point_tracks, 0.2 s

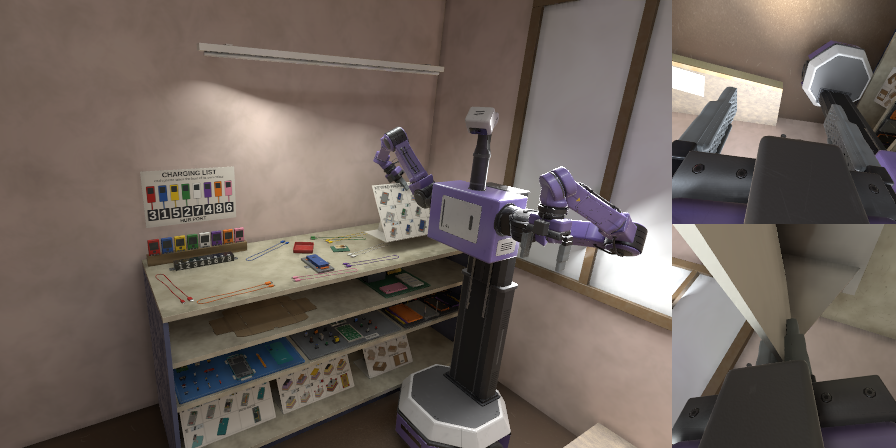R 379 -194 2171, 64 75 13, -47 25 85, 7. L 565 97 1098, -4 95 30, -51 -28 82, 94. Base. Camera 753, 4 -95 -30
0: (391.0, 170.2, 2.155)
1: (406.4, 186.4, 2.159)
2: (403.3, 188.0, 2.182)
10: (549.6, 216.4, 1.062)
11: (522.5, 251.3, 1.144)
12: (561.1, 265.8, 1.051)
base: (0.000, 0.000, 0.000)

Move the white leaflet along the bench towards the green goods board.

0: (390.8, 170.1, 2.154)
1: (405.9, 186.4, 2.161)
2: (403.5, 187.7, 2.178)
10: (549.5, 216.6, 1.061)
11: (522.3, 251.5, 1.144)
12: (560.9, 266.1, 1.051)
base: (-0.049, 0.000, 0.000)
